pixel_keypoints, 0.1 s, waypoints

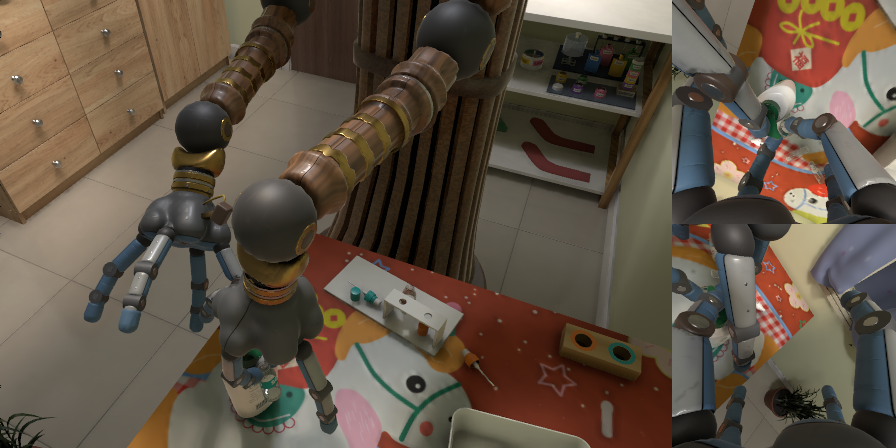R -231 134 700, -12 97 -19, -99 -10 11, 195, tips 0 -110 179, 110 0 179, 0 109 179, -110 0 179. L -98 192 691, -14 69 71, 63 -49 60, 11, tips 0 15 178, 116 0 177, 1 -15 179, -116 0 177. Base. Camera 762, 0 -72 -69

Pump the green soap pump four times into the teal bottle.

R350527515409666517263638515t500500500i501500501m500500500r499500501 L430635500433702495422717504t500492496i501500499m500512493r499500499 B500500500
